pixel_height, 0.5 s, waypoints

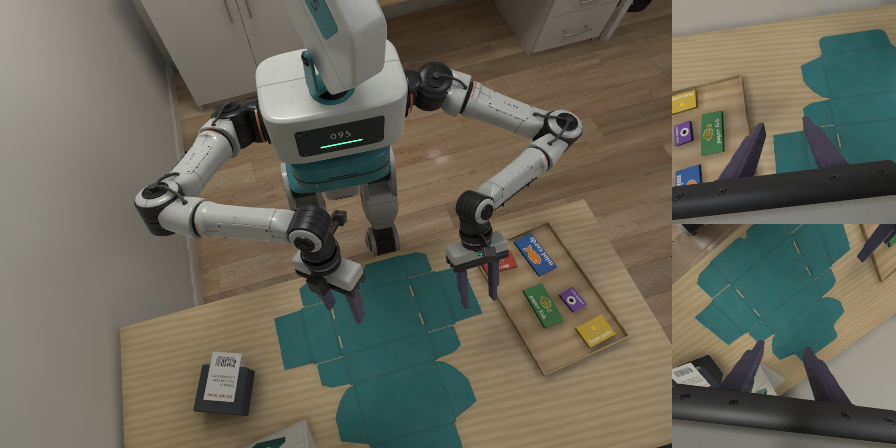R -47 874 219, 16 94 -28, 84 -28 -46, 63. L 271 1034 281, 15 83 -53, -96 -1 -28, 60. Base. Camera 1174, -7 90 43, 100 7 0

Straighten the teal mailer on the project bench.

R328332235493568458437 L475305117499499500440 B500500500
